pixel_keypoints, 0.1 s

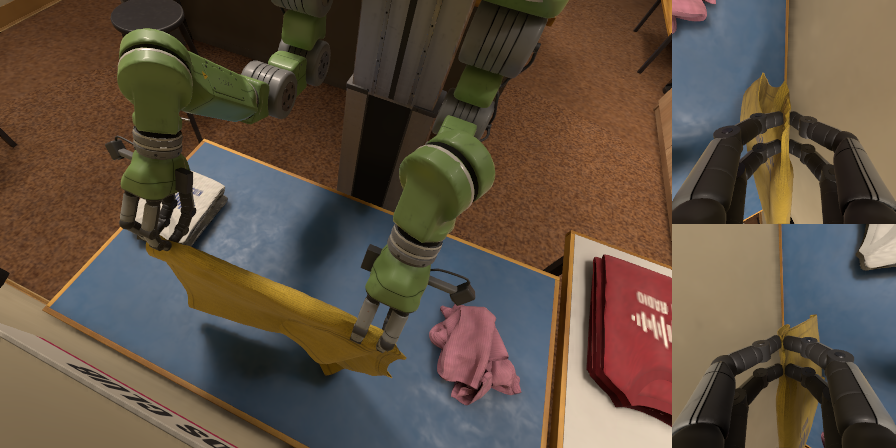R -283 21 542, -25 83 51, 33 -42 85, 0, tips 19 -8 144, 18 6 143, -18 8 144, -18 -8 144. L 52 157 480, -25 82 51, -33 42 -84, 1, tips 18 10 145, 18 -7 144, -18 -8 144, -18 9 145. Base. Camera 1615, 6 -53 -85

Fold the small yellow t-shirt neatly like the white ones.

R336416548332515544341508543t500521488i500472482m500471482r500530481 L565556553536653552539642543t500478488i500530482m500530482r500468480
